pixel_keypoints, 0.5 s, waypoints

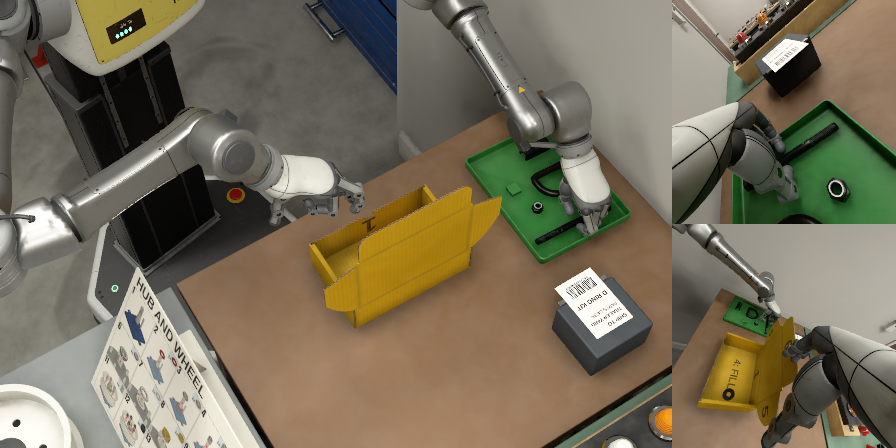R -34 -24 1577, 5 53 84, 99 -17 4, 104, tips 9 -10 133, 26 112 135, 7 113 135, -11 43 72. L 441 -7 1908, 5 53 84, -45 -74 50, 10, tips 17 -32 122, 18 -69 123, 7 -47 80, -11 -43 71. Base. Camera 1646, -5 -53 -85

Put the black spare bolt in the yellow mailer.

R471407500t500500500i500500500m499500500 L742436507727480508738501506t500500500i499499500m500500500r500500500
